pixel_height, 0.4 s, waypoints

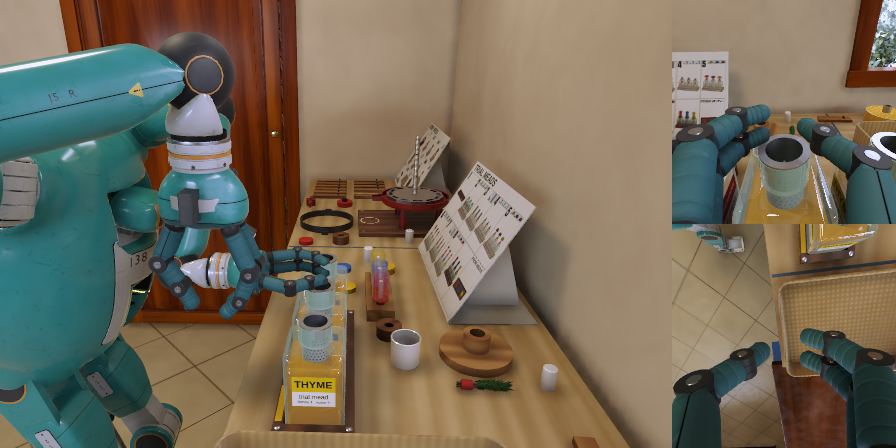R -137 251 458, -3 100 0, 100 3 -9, 26, tips 0 -21 144, 12 23 146, -12 22 146. L -27 340 708, 100 1 -4, -4 7 -100, 24, tips 0 21 144, 12 -20 146, -12 -20 146. Base. Camera 544, 0 34 94, 100 0 0

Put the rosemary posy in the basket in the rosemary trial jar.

R289334236501570502502t500497501i500500501m500501501 L312231263492486520507t500504501i500497500m500496501 B500500500
